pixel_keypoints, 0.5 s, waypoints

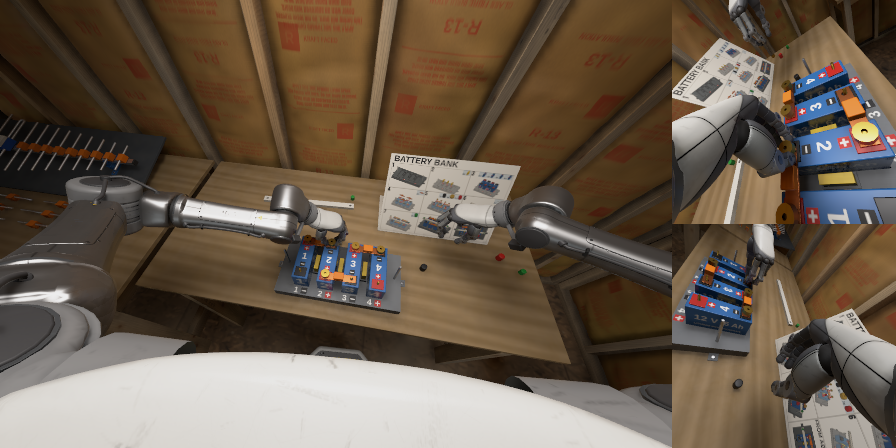R 341 37 665, 0 56 83, -78 -52 35, 29, tips 15 28 134, 26 73 135, 7 73 135, -11 44 71. L -14 58 733, -1 57 82, -98 15 -11, 15, tips 16 -34 133, 26 -65 135, 6 -66 134, -11 -45 61. Base. Head 5 55. Camera 761, 0 -57 -82

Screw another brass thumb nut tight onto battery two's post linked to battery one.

R634480500620523502607512498t500500500i500500501m500501500r500500499 L494492502493522509497526495t503462483i497520492m499518492r499498499 B500500500 E501500
